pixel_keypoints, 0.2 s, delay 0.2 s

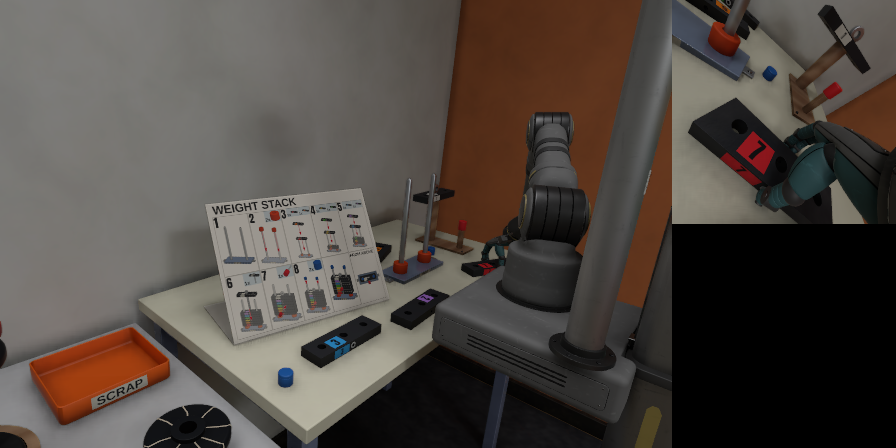R 486 129 1358, -5 95 30, -33 -30 90, 54, tips 13 5 105, 17 71 106, 3 72 105. Base. Camera 515, 5 -95 -30

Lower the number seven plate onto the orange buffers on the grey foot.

R660505499660564506649555493t503542489i499472494m501482496 B500500500
